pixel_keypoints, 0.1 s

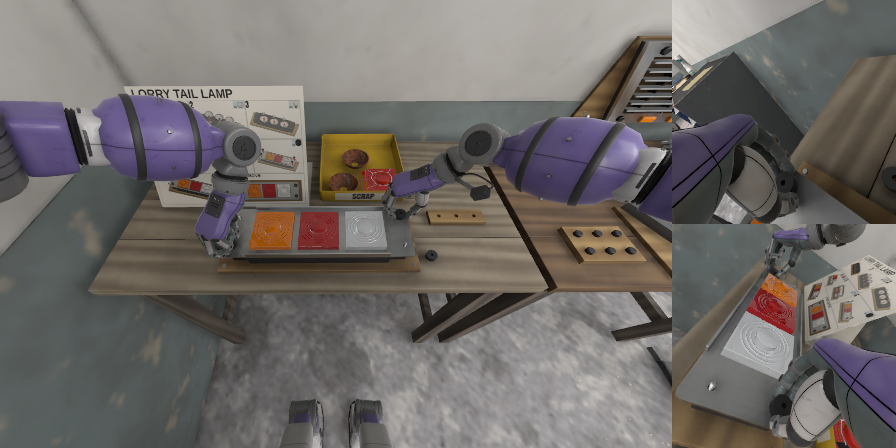R 158 -25 580, 1 59 80, -98 -16 13, 18, tips 14 30 123, 24 64 125, 6 64 125, -10 43 56. L -238 41 533, 1 59 81, 46 -72 52, 19, tips 14 -29 124, 24 -62 124, 6 -64 124, -10 -43 56. Base. Head 0 54. Camera 514, 0 -58 -81

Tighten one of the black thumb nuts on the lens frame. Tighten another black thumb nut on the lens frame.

R577428499569486499559480502t503519494i498490497m500493497r500500500 L369475497397521488388531507t501482494i499507498m499508497r500500500 B500500500 E500499
